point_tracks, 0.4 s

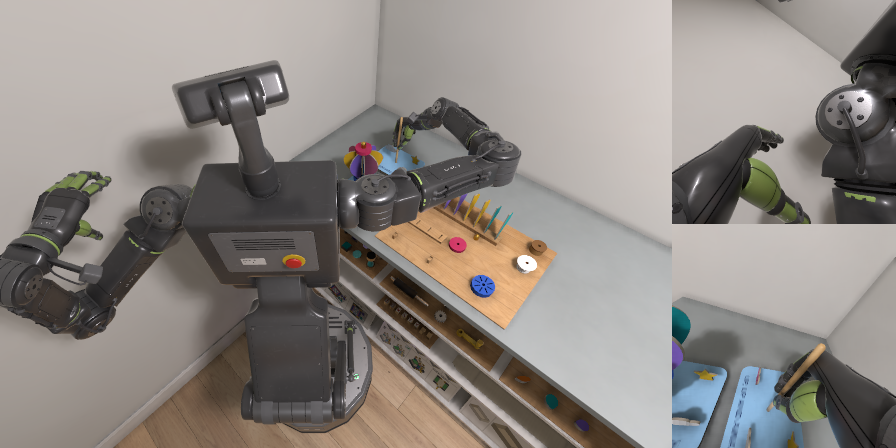R 222 -280 1196, -21 66 72, -46 -72 52, 0, tips 15 39 125, 22 55 125, 4 53 125, -10 43 55, -22 42 51. L -482 -33 692, -11 -10 99, -15 99 8, 96, tips 15 12 123, 21 -106 124, 4 -106 125, -13 -107 122, -28 -104 102. Base. Camera 879, -4 -61 -79
0: (410.4, 113.5, 1.109)
1: (399.4, 145.5, 1.191)
2: (396.2, 142.2, 1.201)
3: (0.015, 0.039, 0.125)
4: (0.022, 0.055, 0.125)
5: (0.004, 0.053, 0.125)
6: (-0.010, 0.043, 0.055)
7: (-0.022, 0.042, 0.051)
10: (58.2, 210.6, 0.573)
11: (96.5, 234.7, 0.697)
12: (101.8, 178.6, 0.687)
13: (0.015, 0.012, 0.123)
14: (0.021, -0.106, 0.124)
15: (0.004, -0.106, 0.125)
16: (-0.013, -0.107, 0.122)
17: (-0.028, -0.104, 0.102)
base: (0.000, 0.000, 0.000)

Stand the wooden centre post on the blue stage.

0: (410.5, 113.1, 1.108)
1: (399.4, 145.2, 1.189)
2: (396.2, 141.8, 1.199)
3: (0.015, 0.041, 0.124)
4: (0.021, 0.054, 0.125)
5: (0.004, 0.052, 0.124)
6: (-0.010, 0.043, 0.056)
10: (58.2, 210.5, 0.573)
11: (96.5, 234.7, 0.697)
12: (101.8, 178.6, 0.687)
